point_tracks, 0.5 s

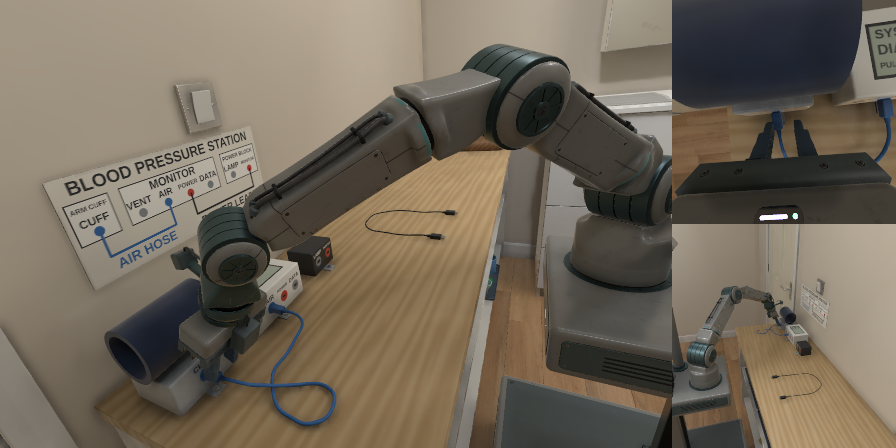R -168 203 504, -24 80 55, 49 -39 78, 28. Base. Camera 1210, -14 -91 -39
0: (226.0, 307.0, 0.437)
1: (207.8, 373.2, 0.485)
2: (232.3, 350.1, 0.522)
base: (0.000, 0.000, 0.000)

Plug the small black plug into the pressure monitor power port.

0: (286.3, 253.6, 0.494)
1: (271.8, 307.2, 0.565)
2: (302.1, 293.6, 0.589)
